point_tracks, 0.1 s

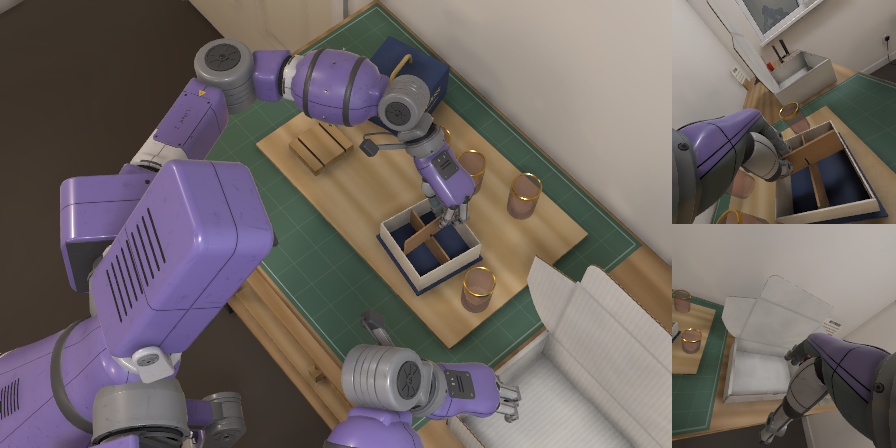R 158 229 1192, 3 47 88, 99 -15 4, 96, tips 15 -12 123, 21 106 124, 4 106 125, -13 107 122. L 180 -12 1556, 8 54 84, -68 -59 44, 0, tips 15 -39 124, 24 -51 126, 7 -53 125, -10 -42 56. Base. Camera 1463, -3 -47 -88
0: (467.0, 371.1, 1.086)
1: (413.6, 409.3, 1.190)
2: (502.7, 395.3, 1.195)
3: (0.015, -0.012, 0.123)
4: (0.021, 0.106, 0.124)
5: (0.004, 0.106, 0.125)
6: (-0.013, 0.107, 0.122)
10: (444.5, 173.8, 1.456)
11: (438.5, 212.6, 1.561)
12: (447.3, 219.5, 1.552)
13: (0.015, -0.039, 0.124)
14: (0.024, -0.051, 0.126)
15: (0.007, -0.053, 0.125)
16: (-0.010, -0.042, 0.056)
base: (0.000, 0.000, 0.000)

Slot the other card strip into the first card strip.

0: (467.0, 371.0, 1.086)
1: (413.6, 409.2, 1.190)
2: (502.7, 395.2, 1.195)
10: (445.8, 178.9, 1.465)
11: (439.8, 217.1, 1.570)
12: (447.3, 224.9, 1.560)
13: (0.017, -0.056, 0.118)
14: (0.022, -0.043, 0.122)
15: (0.006, -0.046, 0.122)
